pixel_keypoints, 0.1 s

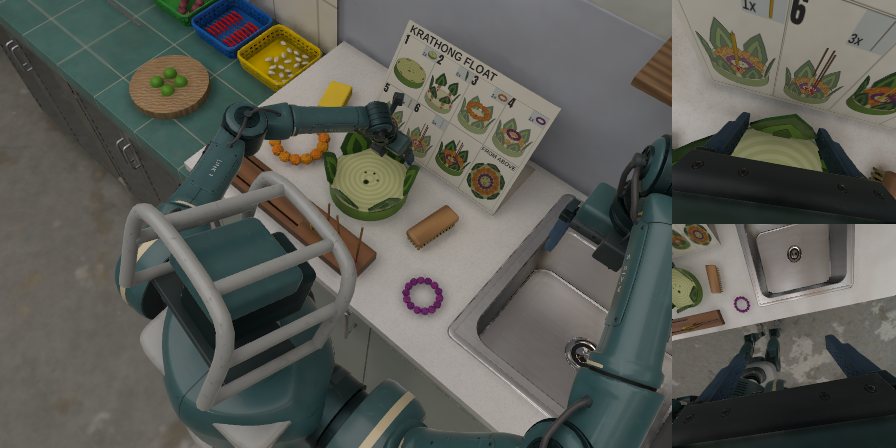R 330 57 724, 0 51 86, 75 57 -34, 110. L 145 -186 1433, 27 20 94, 76 56 -33, 92. Base. Camera 2109, 0 -51 -86

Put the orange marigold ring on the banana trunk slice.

L547361493 B500500500
